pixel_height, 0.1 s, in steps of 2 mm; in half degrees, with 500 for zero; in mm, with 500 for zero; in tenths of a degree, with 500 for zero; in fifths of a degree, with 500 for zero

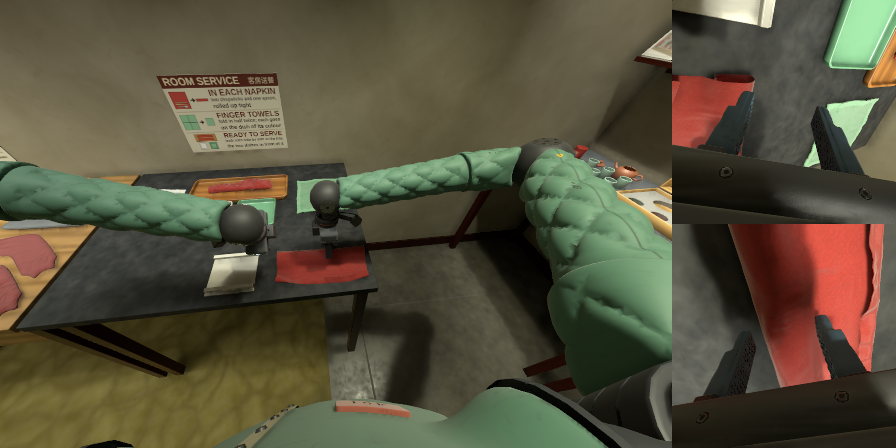R -22 580 453, -1 100 0, 12 0 -99, 56. L -205 513 436, -6 83 55, -10 -55 83, 54. Base. Head -7 46. Camera 1434, 1 72 69, 100 -1 0

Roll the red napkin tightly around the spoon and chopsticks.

R326245426500500500500 L264235461503500501500 B500500500 E500500
